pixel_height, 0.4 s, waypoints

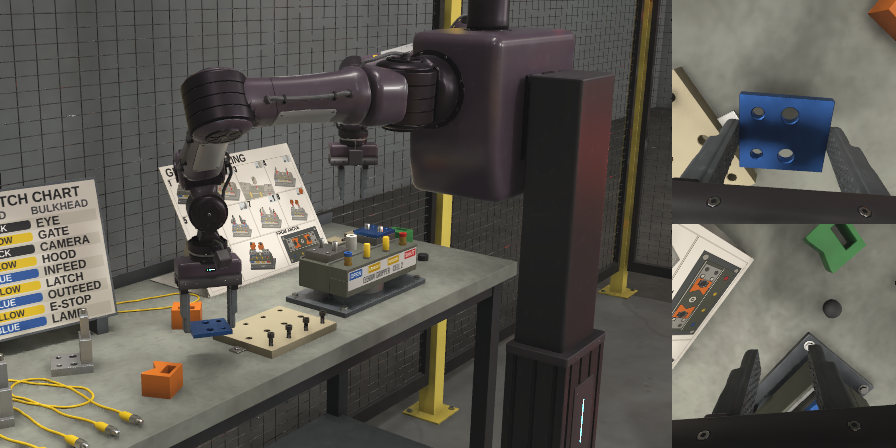R 45 495 2163, 0 100 0, 99 0 13, 38. L -218 600 1579, 0 100 0, -94 0 -34, 70. Base. Camera 657, 0 25 97, 100 -1 0

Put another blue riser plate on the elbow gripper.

R351193161 L234292091500560499490 B500500500
